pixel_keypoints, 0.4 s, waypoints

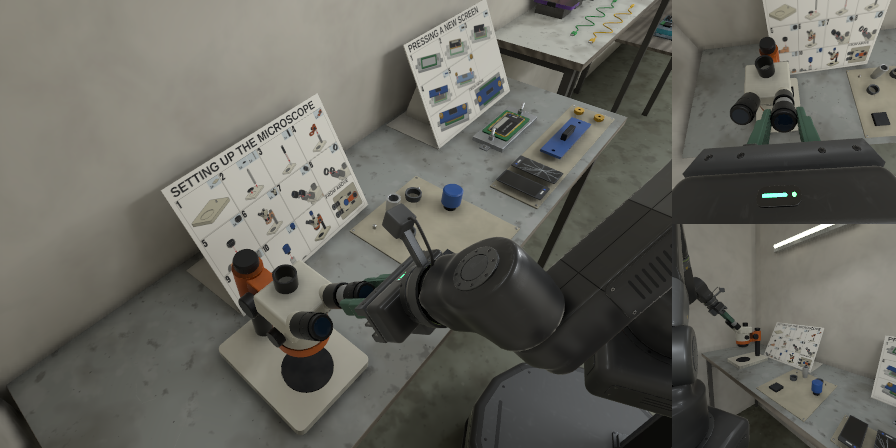R 33 94 583, -49 16 86, 68 -54 49, 35. Base. Camera 1564, -3 -70 -72

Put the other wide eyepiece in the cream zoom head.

R579603514509622516532590508 B500500500
